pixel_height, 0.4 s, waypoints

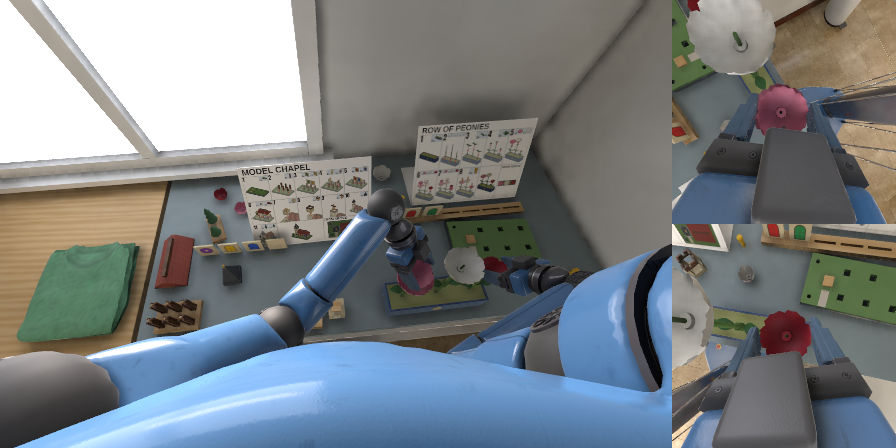R 418 712 266, -25 82 51, 90 0 44, 70. L 207 667 238, 48 82 -32, -56 0 -83, 70. Base. Camera 946, 0 87 49, 100 0 0

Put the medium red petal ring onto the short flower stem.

R493268227500500500490 L419272272500500500490 B500500500
